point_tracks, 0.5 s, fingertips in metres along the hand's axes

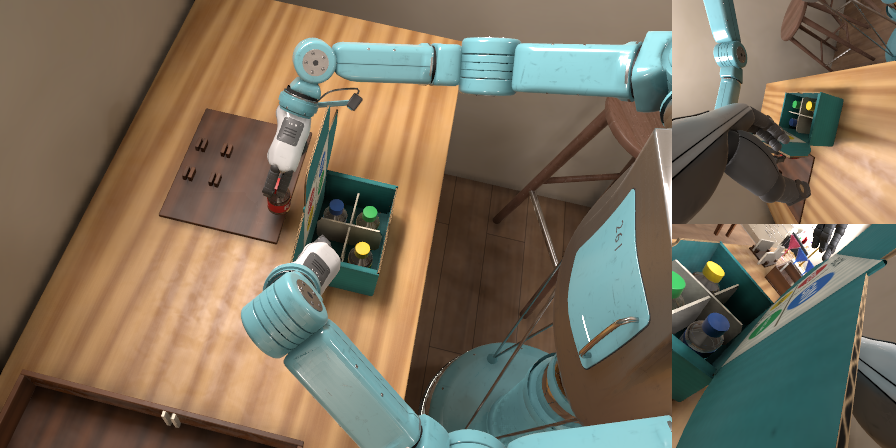R -96 -70 1102, -23 54 81, -29 76 -59, 17, tips 15 30 125, 22 62 126, 4 63 125. L -59 77 872, -41 21 89, -61 66 -44, 57, tips 15 -11 125, 21 -83 126, 4 -83 125. Base. Camera 997, 7 -51 -86
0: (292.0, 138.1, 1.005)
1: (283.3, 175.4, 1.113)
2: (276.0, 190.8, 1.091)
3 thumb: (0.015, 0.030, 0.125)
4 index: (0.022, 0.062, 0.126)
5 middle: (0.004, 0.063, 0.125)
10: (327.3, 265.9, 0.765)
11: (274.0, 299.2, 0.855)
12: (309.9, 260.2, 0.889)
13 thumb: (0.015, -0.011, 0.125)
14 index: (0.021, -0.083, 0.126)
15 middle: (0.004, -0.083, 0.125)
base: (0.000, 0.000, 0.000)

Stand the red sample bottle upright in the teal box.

0: (294.8, 103.9, 0.955)
1: (283.9, 149.4, 1.059)
2: (279.3, 158.8, 1.045)
3 thumb: (0.017, 0.046, 0.120)
4 index: (0.021, 0.051, 0.122)
5 middle: (0.005, 0.059, 0.124)
13 thumb: (0.015, -0.010, 0.125)
15 middle: (0.004, -0.082, 0.125)
